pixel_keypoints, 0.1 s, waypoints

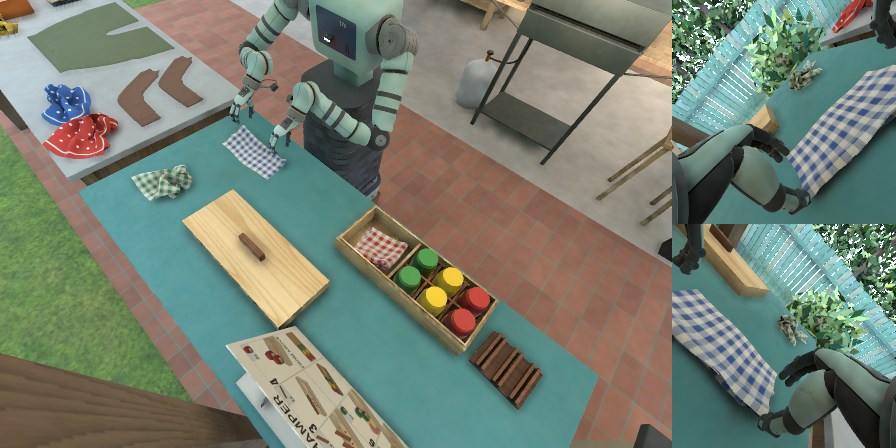R -349 -402 1194, -15 62 77, -66 52 -55, 48, tips 12 9 105, 17 70 105, 3 70 105. L -197 -274 1121, -15 62 77, 66 -52 55, 48, tips 13 -9 104, 18 -69 105, 3 -70 105. Base. Camera 1646, 7 -55 -83

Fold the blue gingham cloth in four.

R404297499413339497400346502t501505500i500495500m500495500 L444341499449381497438391502t500494500i500505500m500505500 B500499500
